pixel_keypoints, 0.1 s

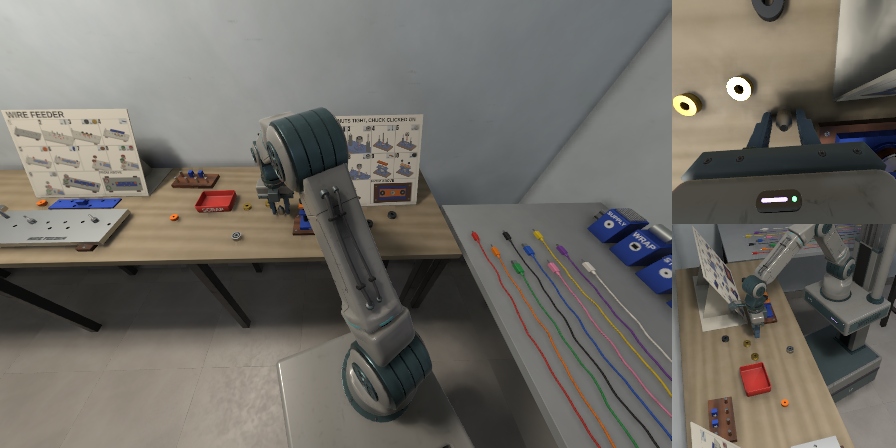R -193 -48 787, 0 68 73, 100 -2 2, 35. Camera 556, 0 -68 -73

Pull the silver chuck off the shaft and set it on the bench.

R438437501436479501454478501
